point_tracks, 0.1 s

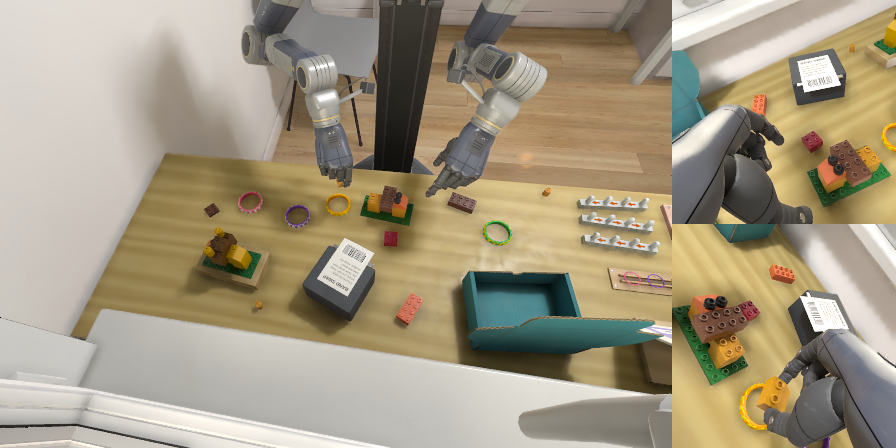R 17 -115 825, 7 49 87, 25 84 -49, 16, tips 15 25 124, 15 67 125, 7 45 63, -10 42 56, -22 42 51. L 214 -103 743, -32 35 88, 32 -83 45, 48, tips 15 -4 124, 15 -90 126, 6 -44 74, -10 -40 66, -21 -39 60. Base. Camera 1521, -7 -49 -87
0: (339.2, 140.8, 0.720)
1: (340.2, 170.0, 0.833)
2: (344.0, 181.3, 0.816)
3: (0.015, 0.025, 0.124)
4: (0.015, 0.067, 0.125)
5: (0.007, 0.045, 0.063)
6: (-0.010, 0.042, 0.056)
7: (-0.022, 0.042, 0.051)
10: (469.7, 145.4, 0.638)
11: (436.1, 164.1, 0.759)
12: (430.1, 188.2, 0.728)
13: (0.015, -0.004, 0.124)
14: (0.015, -0.090, 0.126)
15: (0.006, -0.044, 0.074)
16: (-0.010, -0.040, 0.066)
17: (-0.021, -0.039, 0.060)
base: (0.000, 0.000, 0.000)

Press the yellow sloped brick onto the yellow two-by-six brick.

0: (347.0, 141.6, 0.713)
1: (348.5, 173.1, 0.823)
2: (349.4, 179.9, 0.812)
3: (0.016, 0.038, 0.121)
4: (0.017, 0.054, 0.121)
6: (-0.011, 0.042, 0.056)
7: (-0.021, 0.041, 0.051)
10: (469.9, 145.3, 0.638)
11: (436.3, 164.1, 0.758)
12: (430.3, 188.0, 0.728)
13: (0.015, -0.003, 0.124)
17: (-0.021, -0.039, 0.059)
